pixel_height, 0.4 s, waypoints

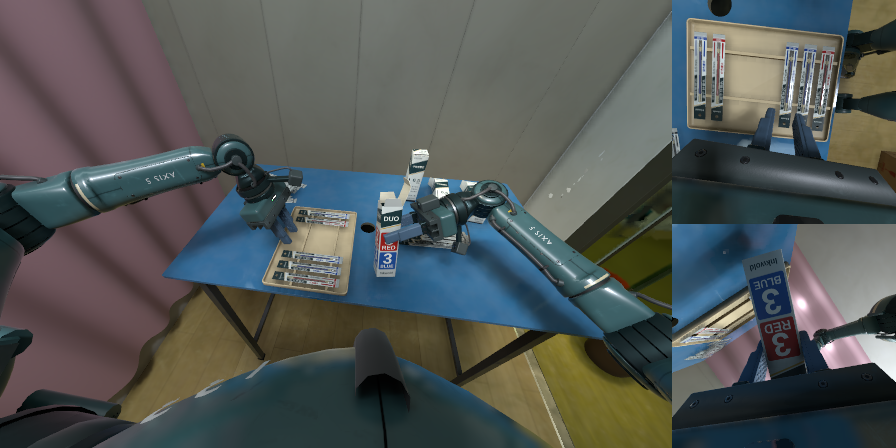R 110 348 332, -94 32 -15, 2 -37 -93, 42. L -110 382 362, 33 94 -2, -26 7 -96, 26. Base. Camera 471, 0 70 72, 100 0 0

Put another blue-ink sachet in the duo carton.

R387232123501500500499 L283243048489489492500 B500500500
